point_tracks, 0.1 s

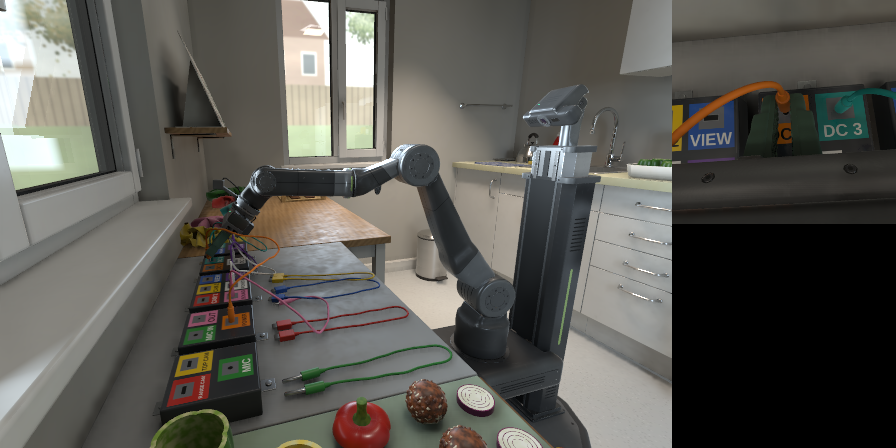R -314 66 830, -63 78 0, -28 -23 93, 10. Base. Camera 1103, -2 -97 -25
0: (240.6, 212.0, 0.830)
1: (210.6, 250.8, 0.817)
2: (211.5, 247.2, 0.844)
base: (0.000, 0.000, 0.000)

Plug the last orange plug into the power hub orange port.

0: (240.8, 212.1, 0.830)
1: (210.9, 250.3, 0.821)
2: (211.5, 247.8, 0.840)
